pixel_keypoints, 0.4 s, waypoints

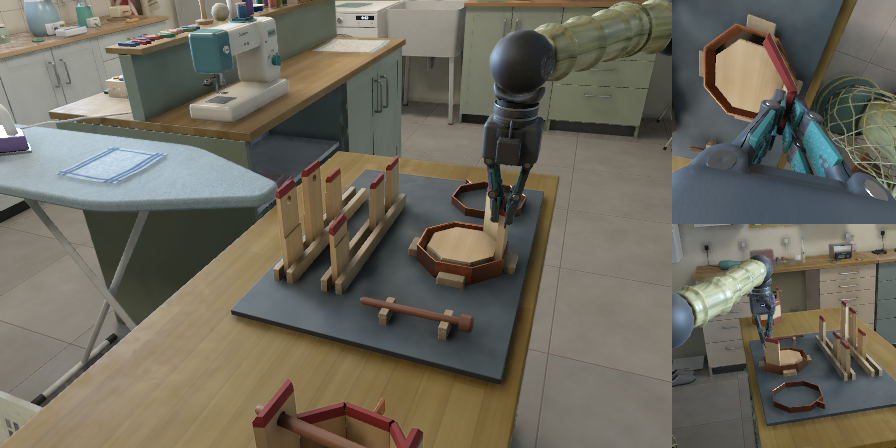R 273 -27 864, 5 87 48, 91 16 -37, 9. Camera 532, -5 -88 -48

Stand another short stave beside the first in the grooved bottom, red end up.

R673373504659477501672479505
